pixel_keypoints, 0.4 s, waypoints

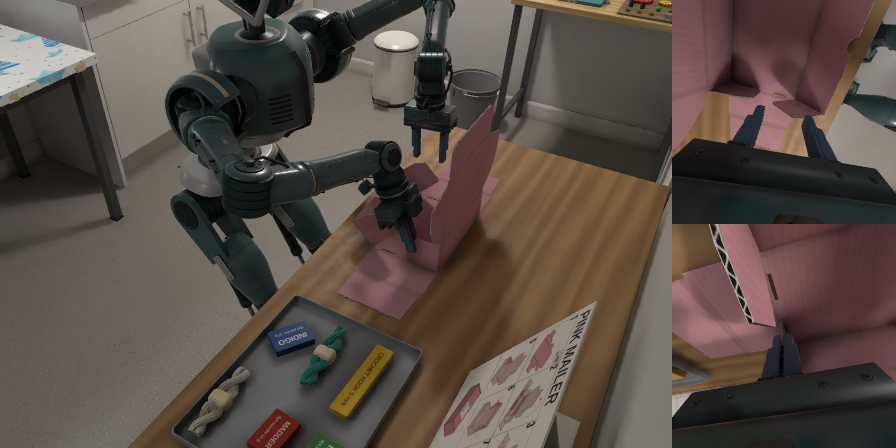R 160 44 1273, 33 85 41, 53 -53 66, 3. L 217 -162 1403, 7 81 57, -85 -25 46, 53. Base. Camera 1682, 0 -78 -63

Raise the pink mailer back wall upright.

R558458501571537501577527504 L593323503579389503605398505 B500500500
